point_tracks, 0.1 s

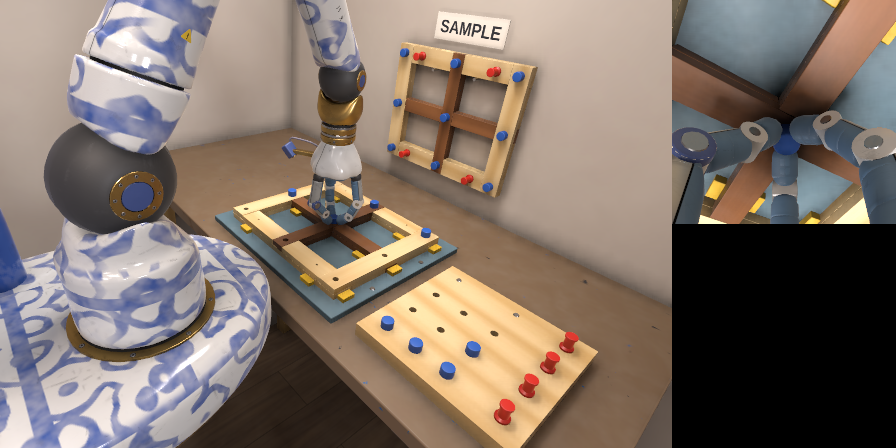R -7 -15 772, -7 86 51, 76 -29 59, 10, tips 0 -10 145, 11 7 145, -13 8 145. Base. Camera 1276, 6 -86 -51
0: (335.7, 155.0, 0.711)
1: (325.3, 217.4, 0.764)
2: (337.4, 213.0, 0.781)
3: (0.000, -0.010, 0.145)
4: (0.011, 0.007, 0.145)
5: (-0.013, 0.008, 0.145)
base: (0.000, 0.000, 0.000)

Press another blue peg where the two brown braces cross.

0: (336.2, 157.9, 0.714)
1: (327.6, 219.1, 0.769)
2: (335.7, 216.1, 0.781)
3: (0.000, -0.003, 0.140)
4: (0.001, 0.001, 0.138)
5: (-0.003, 0.002, 0.139)
